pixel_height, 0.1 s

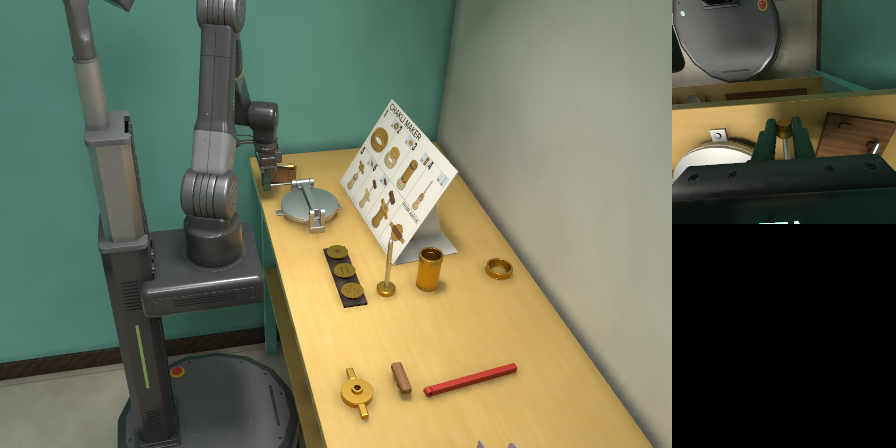R -164 1114 1733, 0 100 -1, -24 0 97, 18. Base. Camera 1153, 2 58 81, 100 -4 0

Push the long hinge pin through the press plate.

R268183040500500500482 B500500500
